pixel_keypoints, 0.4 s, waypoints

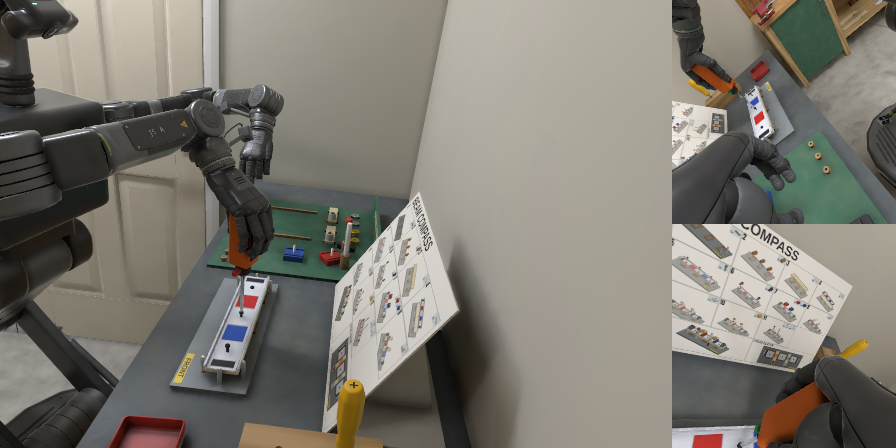R -158 34 821, -9 90 43, 85 30 -44, 36, tips 10 20 124, 20 70 125, 5 72 125, -12 75 120, -28 68 109. L -224 -104 1166, -11 90 42, 6 -42 91, 25, tips 15 -26 125, 24 -67 125, 6 -67 125, -10 -40 66, -21 -39 59. Base. Camera 593, 11 -90 -43

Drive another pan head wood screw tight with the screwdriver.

R414441503404527500421537508t519546480i500478493m500487496r500490498l500500500 L414371500415435497412442503t500499499m500500500r500500500l500500500 B500500500
